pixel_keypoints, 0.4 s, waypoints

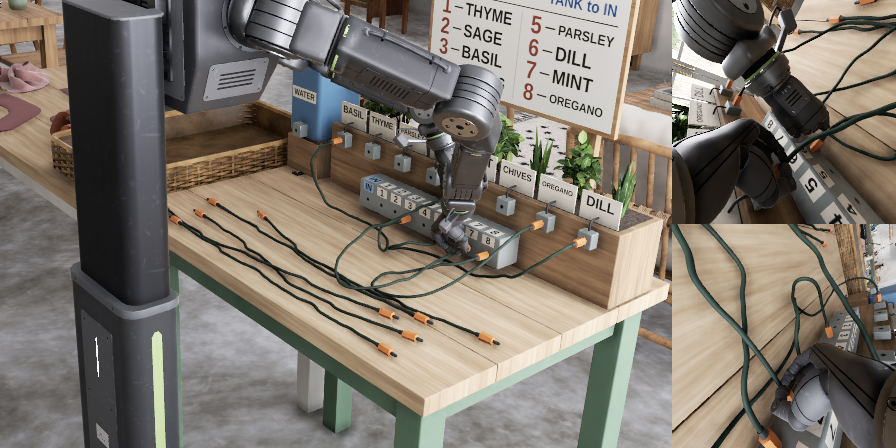R 243 59 1904, 45 79 43, -62 -8 78, 0, tips 16 33 91, 16 46 92, 6 38 53, -9 37 47, -18 35 43. L 235 -52 1936, 3 70 71, -62 -55 56, 0, tips 14 -32 90, 16 -46 92, 6 -38 53, -9 -36 47, -19 -35 42. Base. Camera 826, 4 -92 -39

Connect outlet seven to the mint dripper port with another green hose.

R600469502630539503621537505t504522483i505479483m500500500r500500500l500500500 L622392504615453505624463503t504479486i504520485m500500500r500500500l501499500 B500500500
